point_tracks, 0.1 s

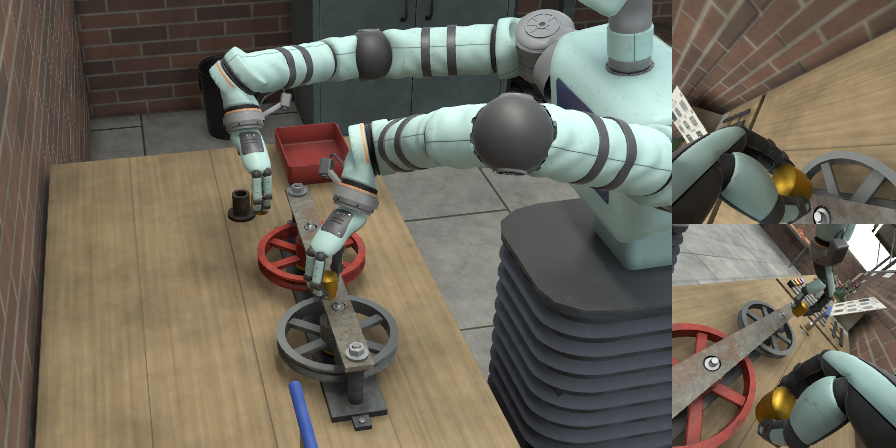R -122 -37 1600, -1 84 54, 23 53 -82, 25, tips 13 19 104, 17 58 105, 3 56 105. L -14 85 1413, -1 84 54, 54 -45 71, 25, tips 13 -18 104, 18 -56 105, 4 -56 105. Base. Camera 970, 0 -85 -53
0: (256.6, 133.4, 1.535)
1: (256.7, 192.8, 1.618)
2: (261.5, 207.1, 1.582)
3: (0.013, 0.019, 0.104)
4: (0.017, 0.058, 0.105)
5: (0.003, 0.056, 0.105)
10: (325.9, 210.8, 1.349)
11: (333.8, 275.0, 1.429)
12: (316.5, 290.6, 1.397)
13: (0.013, -0.018, 0.104)
14: (0.018, -0.056, 0.105)
15: (0.004, -0.056, 0.105)
base: (0.000, 0.000, 0.000)

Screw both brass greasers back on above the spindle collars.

0: (280.5, 132.2, 1.538)
1: (276.6, 195.1, 1.612)
2: (288.6, 202.3, 1.593)
3: (0.014, 0.035, 0.100)
4: (0.017, 0.047, 0.103)
5: (0.003, 0.051, 0.103)
10: (336.7, 211.2, 1.364)
11: (341.2, 277.0, 1.439)
12: (331.5, 288.0, 1.417)
13: (0.014, -0.034, 0.100)
14: (0.018, -0.047, 0.102)
15: (0.004, -0.051, 0.103)
